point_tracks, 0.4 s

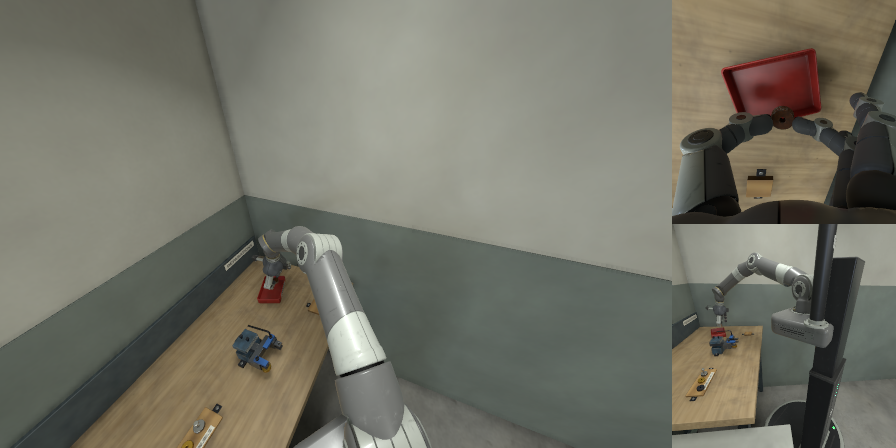R -298 274 1105, -12 72 68, 25 -64 72, 24, tips 0 -26 158, 30 94 176, 0 21 160, -30 94 176. Base. Camera 937, 0 -83 -56
0: (273.0, 264.1, 1.023)
1: (272.6, 282.3, 1.089)
2: (276.6, 275.0, 1.121)
3: (0.000, -0.026, 0.158)
4: (0.030, 0.094, 0.176)
5: (0.000, 0.021, 0.160)
6: (-0.030, 0.094, 0.176)
base: (0.000, 0.000, 0.000)

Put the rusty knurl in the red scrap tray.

0: (273.4, 265.8, 1.043)
1: (273.5, 281.9, 1.117)
2: (276.1, 277.1, 1.137)
3: (0.000, -0.018, 0.155)
4: (0.030, 0.095, 0.176)
5: (0.000, 0.011, 0.155)
6: (-0.030, 0.095, 0.176)
